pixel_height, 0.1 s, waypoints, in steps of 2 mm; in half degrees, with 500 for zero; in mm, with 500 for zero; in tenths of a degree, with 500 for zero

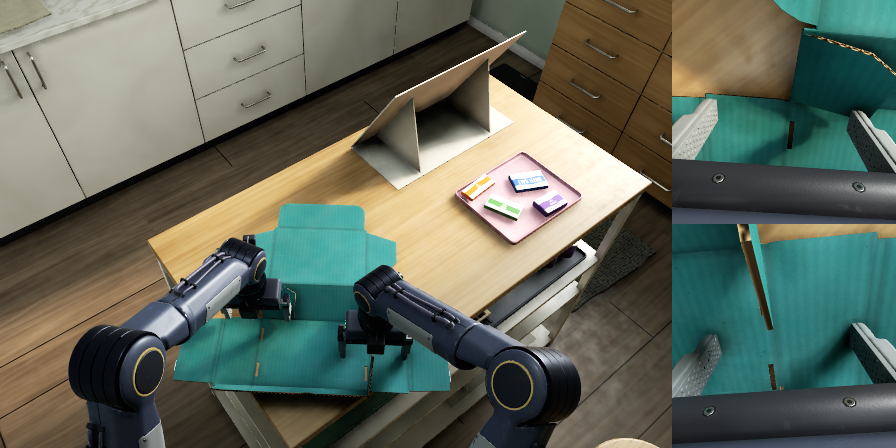R 70 1053 533, 0 100 0, 100 0 -4, 109. L -164 1033 609, 1 99 12, 100 0 -5, 110. Base. Camera 1928, 0 77 63, 100 0 0

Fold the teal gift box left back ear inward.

R373353434500501498501 L242339457497500500500 B500500500
